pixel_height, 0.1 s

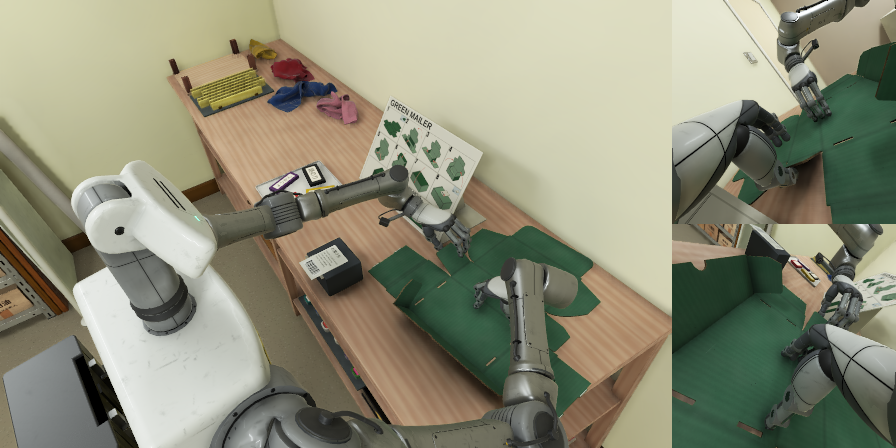R 265 999 698, 1 100 2, -57 -1 82, 92, tips 10 -5 134, 24 103 137, 7 104 134, -11 108 131. L 194 967 895, 40 87 -30, -69 50 52, 44, tips 14 -21 134, 25 -81 135, 6 -81 135, -11 -82 131. Base. Camera 1016, -9 68 73, 99 13 0

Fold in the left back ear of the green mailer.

R494320000497500500485t500508501i500501499m500502502r500500500 L458249069500500500497t500497500i500500500m500501500r500502500 B500500500
